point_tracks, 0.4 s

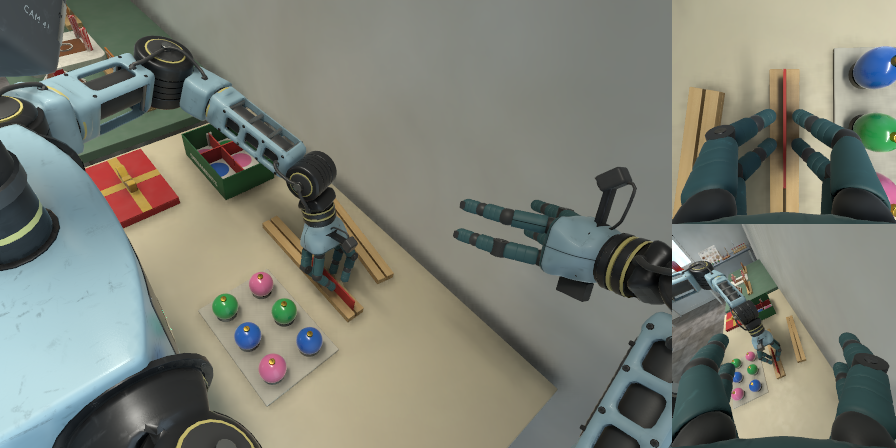R 215 -4 543, -48 -30 82, 87 -2 50, 112, tips 19 -66 131, 19 66 131, -19 66 131, -19 -66 131. L -8 102 836, 15 83 53, -78 43 -46, 16, tips 19 16 131, 19 -16 131, -19 -16 131, -19 17 131. Base. Camera 743, 7 -66 -75
0: (596.8, 253.7, 0.444)
1: (467.2, 220.6, 0.510)
2: (536.2, 218.9, 0.575)
3: (0.019, -0.066, 0.131)
4: (0.019, 0.066, 0.131)
5: (-0.019, 0.066, 0.131)
6: (-0.019, -0.066, 0.131)
10: (320.6, 224.2, 0.772)
11: (323.8, 279.6, 0.827)
12: (338.1, 270.6, 0.844)
13: (0.019, 0.016, 0.131)
14: (0.019, -0.016, 0.131)
15: (-0.019, -0.016, 0.131)
16: (-0.019, 0.017, 0.131)
base: (0.000, 0.000, 0.000)

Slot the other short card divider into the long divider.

0: (596.5, 253.4, 0.444)
1: (466.8, 220.4, 0.509)
2: (536.0, 218.7, 0.575)
10: (321.1, 228.6, 0.776)
11: (324.7, 283.2, 0.832)
12: (338.3, 274.5, 0.848)
13: (0.019, 0.014, 0.131)
14: (0.019, -0.014, 0.131)
15: (-0.019, -0.013, 0.131)
16: (-0.019, 0.014, 0.131)
